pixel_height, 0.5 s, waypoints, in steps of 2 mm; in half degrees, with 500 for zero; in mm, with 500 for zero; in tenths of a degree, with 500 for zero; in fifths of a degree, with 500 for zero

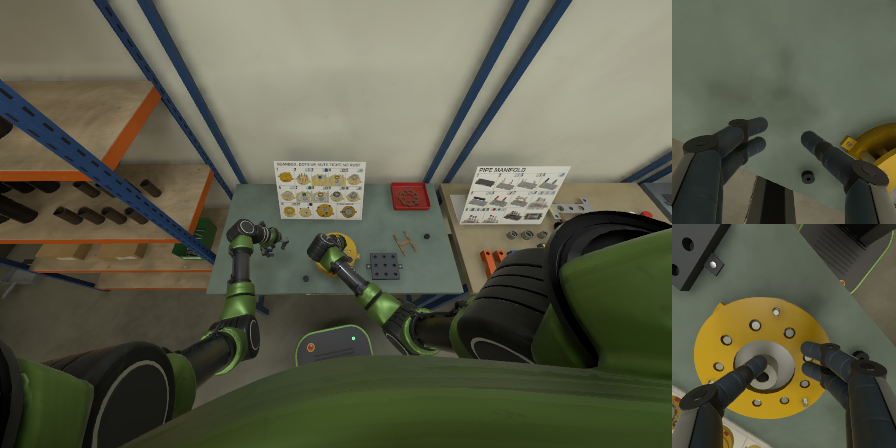R 0 899 351, 0 100 1, -66 1 -75, 34, tips 0 -26 145, 12 25 146, -12 25 146. L -257 902 387, 1 100 1, 90 -1 44, 35, tips 0 26 145, 12 -25 147, -12 -26 147. Base. Head -11 60. Camera 1828, 0 87 50, 100 0 0

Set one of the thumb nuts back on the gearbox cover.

R307271452499452501501t500500500 L254250459499477501499t500500500i500500500m500500500 B500500500
